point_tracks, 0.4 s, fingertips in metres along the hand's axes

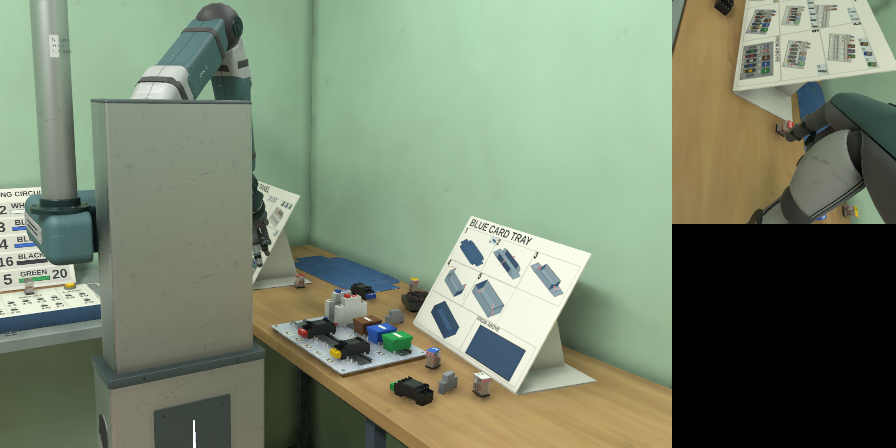R -186 83 1751, 21 96 20, 7 -22 97, 65, tips 15 -8 124, 15 100 125, 6 44 74. Base. Camera 556, 2 -98 -19
0: (251.4, 210.2, 1.727)
1: (259.2, 259.9, 1.709)
2: (265.1, 251.1, 1.792)
3 thumb: (0.015, -0.008, 0.124)
4 index: (0.015, 0.100, 0.125)
5 middle: (0.006, 0.044, 0.074)
base: (0.000, 0.000, 0.000)

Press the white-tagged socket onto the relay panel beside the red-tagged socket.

0: (232.3, 204.1, 1.830)
1: (245.4, 249.8, 1.818)
2: (244.5, 242.3, 1.900)
4 index: (0.015, 0.101, 0.125)
